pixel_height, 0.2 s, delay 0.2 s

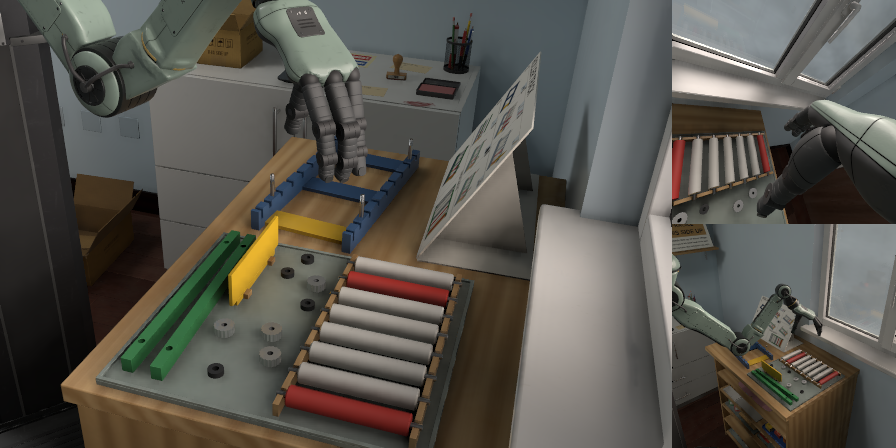R -4 349 811, 0 100 0, 53 0 -85, 115, tips 19 -13 148, 27 125 149, 5 126 150, -16 126 145. Base. Camera 668, 2 49 87, 100 -4 0

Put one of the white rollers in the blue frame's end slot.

R320141319500500500500 B500500609
